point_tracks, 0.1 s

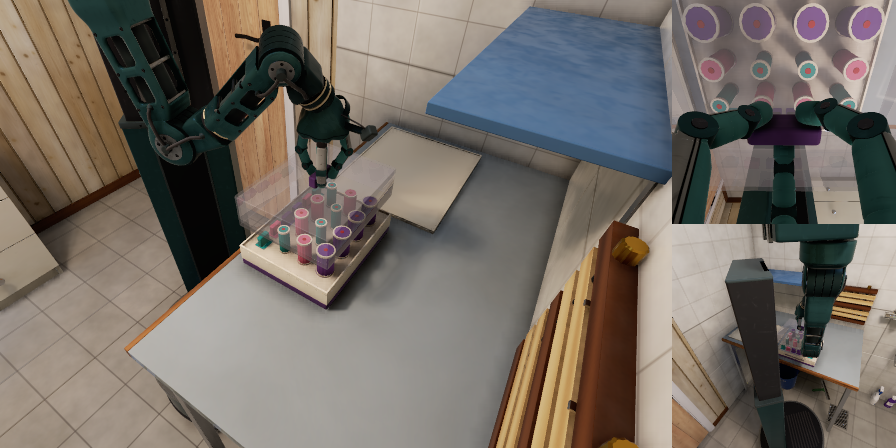R -26 -97 717, -4 73 68, -88 29 -36, 23, tips 0 -20 153, 17 10 153, -17 10 152. Base. Camera 1468, 4 -73 -68
0: (322.6, 117.0, 0.635)
1: (331.5, 170.9, 0.724)
2: (311.8, 176.3, 0.709)
3: (0.000, -0.020, 0.153)
4: (0.017, 0.010, 0.153)
5: (-0.017, 0.010, 0.152)
base: (0.000, 0.000, 0.000)

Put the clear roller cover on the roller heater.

0: (322.2, 128.2, 0.650)
1: (327.8, 180.5, 0.737)
2: (315.1, 184.1, 0.727)
3: (0.000, -0.015, 0.151)
4: (0.010, 0.006, 0.150)
5: (-0.004, 0.002, 0.145)
